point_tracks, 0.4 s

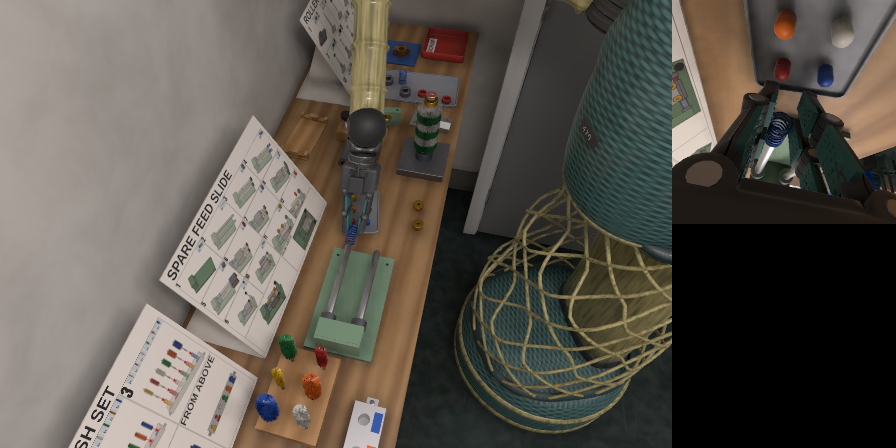R 45 -1 1198, -9 90 42, 97 18 -19, 22. Base. Camera 1021, -5 -58 -82
0: (359.7, 174.3, 1.148)
1: (345.4, 220.9, 1.202)
2: (362.7, 224.2, 1.194)
base: (0.000, 0.000, 0.000)

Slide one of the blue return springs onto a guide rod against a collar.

0: (358.7, 177.6, 1.143)
1: (348.4, 225.0, 1.195)
2: (357.6, 226.7, 1.191)
